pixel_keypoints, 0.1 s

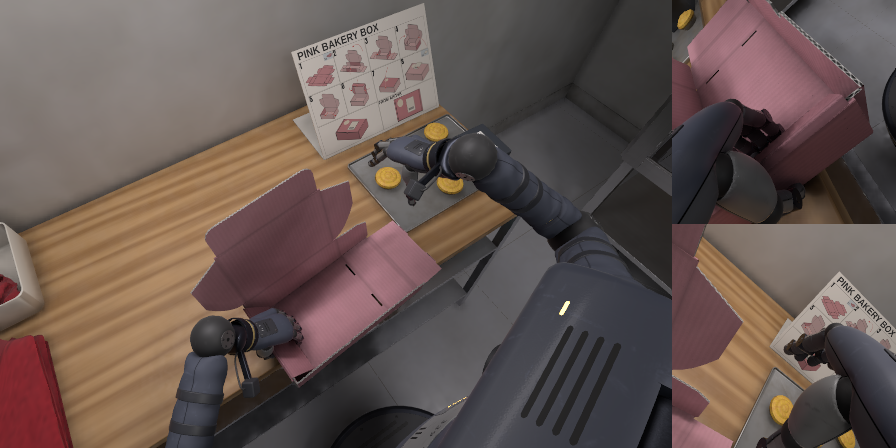R 115 -89 854, -10 42 90, -64 -73 27, 96, tips 15 -12 123, 20 104 125, 4 106 126, -13 107 121, -28 104 102. L -119 267 902, -3 56 83, -85 42 -32, 32, tips 15 -26 123, 21 -77 124, 4 -69 124, -13 -74 122, -28 -80 109. Base. Camera 1728, 0 -54 -84

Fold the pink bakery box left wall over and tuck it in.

R570381500t500501500i500502500m500499500r500500500l500500500 L433660494435692503451678494t502475492i500517498m501509498r500506499l500504501 B500500500
